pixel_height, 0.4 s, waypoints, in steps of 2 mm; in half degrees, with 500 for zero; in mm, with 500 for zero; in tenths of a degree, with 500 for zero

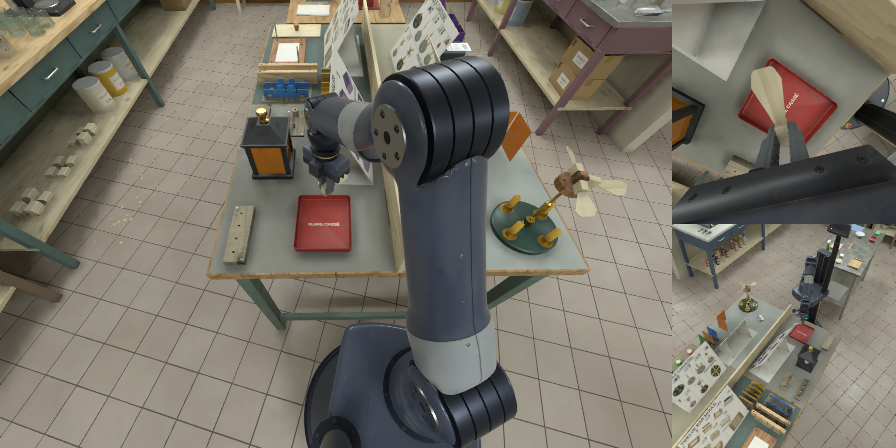R -25 564 481, -1 100 1, 77 2 -64, 15. Base. Camera 1590, 0 84 54, 100 0 0

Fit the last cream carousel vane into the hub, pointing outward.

R370180526501442499485 B500500500
